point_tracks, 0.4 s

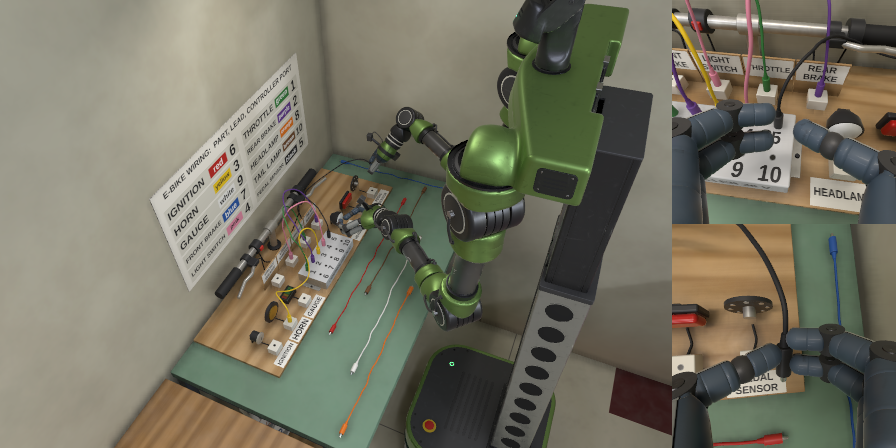R 127 -207 1972, -38 36 85, 42 -75 50, 4, tips 0 -10 129, 12 10 130, -12 11 131. L 19 -9 1779, -82 12 56, 37 -64 67, 13, tips 0 15 130, 12 -14 131, -12 -14 131. Base. Camera 1390, -7 -69 -72
0: (386.4, 148.7, 1.870)
1: (369.5, 166.9, 1.966)
2: (372.1, 162.2, 1.978)
3: (0.000, -0.010, 0.129)
4: (0.012, 0.010, 0.130)
5: (-0.012, 0.011, 0.131)
10: (372.9, 215.2, 1.711)
11: (342.7, 216.9, 1.790)
12: (339.0, 223.4, 1.768)
13: (0.000, 0.015, 0.130)
14: (0.012, -0.014, 0.131)
15: (-0.012, -0.014, 0.131)
base: (0.000, 0.000, 0.000)

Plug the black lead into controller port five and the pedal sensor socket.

0: (396.1, 158.6, 1.874)
1: (369.9, 168.3, 1.958)
2: (372.1, 164.4, 1.969)
3: (0.000, -0.004, 0.126)
4: (0.012, 0.005, 0.128)
5: (-0.012, 0.005, 0.128)
10: (372.9, 215.2, 1.712)
11: (342.6, 216.8, 1.790)
12: (338.9, 223.5, 1.768)
13: (0.000, 0.016, 0.130)
